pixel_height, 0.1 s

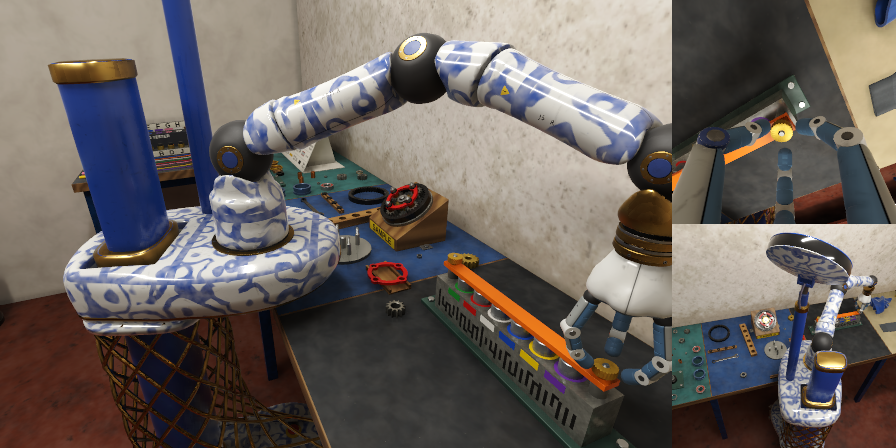R 326 368 381, 0 100 0, -65 0 -76, 35, tips 0 -26 146, 22 11 146, -22 14 146. Base. Camera 509, -2 41 91, 100 4 0

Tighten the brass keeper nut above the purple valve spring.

R607326185500500500516t500490500i508507500m490504500 B500500500
